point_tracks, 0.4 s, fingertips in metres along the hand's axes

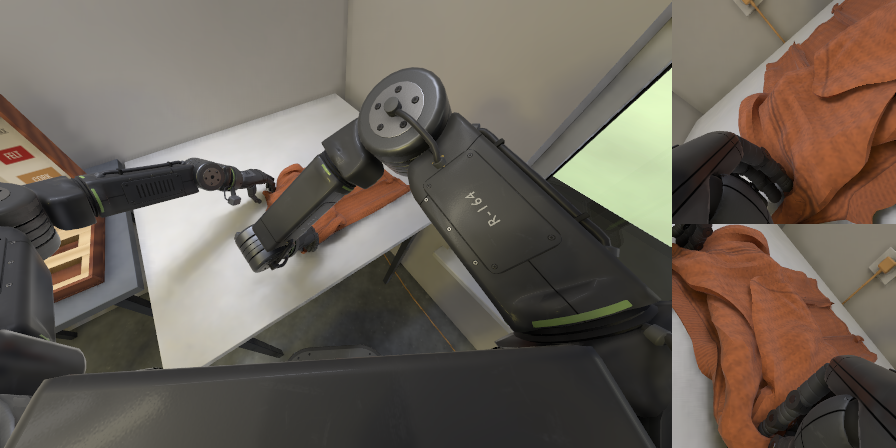R -89 56 589, 2 53 85, 50 -74 45, 0, tips 12 32 105, 22 40 105, 2 42 105, -10 38 102, -23 40 92. L -219 -90 695, 8 48 88, -66 68 -31, 39, tips 13 -14 104, 18 -65 105, 3 -65 105, -10 -66 103, -23 -67 92. Base. Head -3 56. Camera 1325, 0 -56 -83
0: (293.0, 219.6, 0.488)
1: (298.9, 247.4, 0.585)
2: (303.2, 241.4, 0.594)
3 thumb: (0.012, 0.032, 0.105)
4 index: (0.022, 0.040, 0.105)
5 middle: (0.002, 0.042, 0.105)
6 ring: (-0.010, 0.038, 0.102)
7 little: (-0.023, 0.040, 0.092)
10: (248.4, 167.1, 0.590)
11: (257.1, 200.2, 0.686)
12: (271.5, 187.9, 0.705)
13 thumb: (0.013, -0.014, 0.104)
14 index: (0.018, -0.065, 0.105)
15 middle: (0.003, -0.065, 0.105)
16 ring: (-0.010, -0.066, 0.103)
17 little: (-0.023, -0.067, 0.092)
base: (0.000, 0.000, 0.000)
head: (-0.052, 0.979)

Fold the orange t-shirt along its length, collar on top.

0: (292.9, 219.7, 0.488)
1: (298.8, 247.5, 0.585)
2: (303.1, 241.5, 0.594)
3 thumb: (0.015, 0.054, 0.096)
4 index: (0.017, 0.030, 0.100)
5 middle: (0.003, 0.037, 0.102)
6 ring: (-0.010, 0.039, 0.102)
7 little: (-0.023, 0.041, 0.092)
10: (249.3, 166.9, 0.592)
11: (256.8, 200.4, 0.687)
12: (271.4, 188.5, 0.707)
14 index: (0.017, -0.065, 0.105)
